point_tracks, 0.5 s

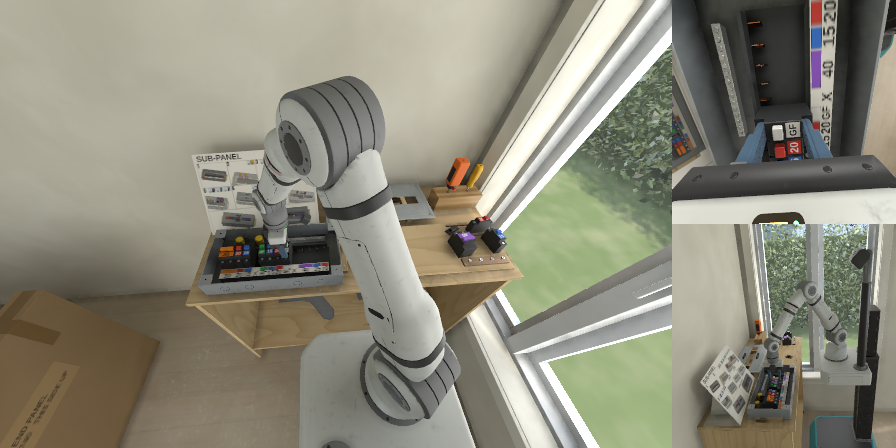R -171 79 749, 1 66 75, 8 75 -66, 45. Base. Head -5 49. Camera 694, 0 -66 -75
0: (276.5, 223.2, 0.658)
1: (284.5, 239.0, 0.770)
2: (283.2, 255.0, 0.727)
base: (0.000, 0.000, 0.000)
head: (-0.086, 0.856)

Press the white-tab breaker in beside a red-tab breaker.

0: (276.5, 222.7, 0.659)
1: (284.5, 237.4, 0.774)
2: (283.1, 255.9, 0.724)
